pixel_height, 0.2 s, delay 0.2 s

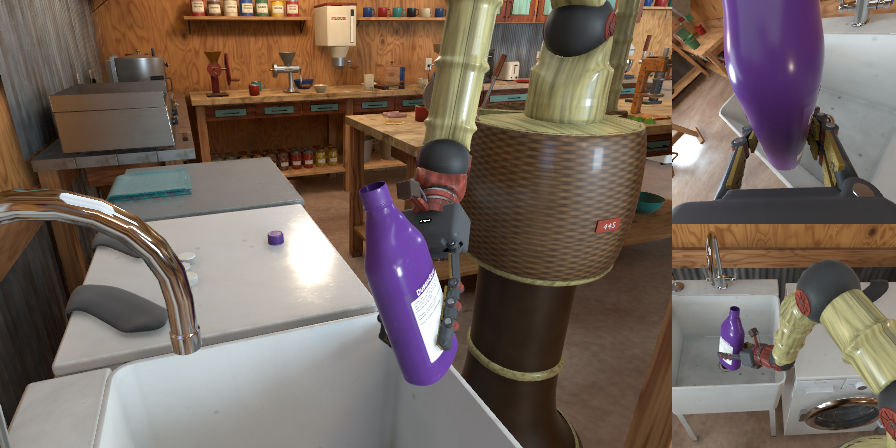R 99 339 470, -24 58 -78, -82 32 48, 58. Camera 463, 0 38 93, 100 1 0

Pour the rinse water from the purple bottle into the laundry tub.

R496356123497498488492
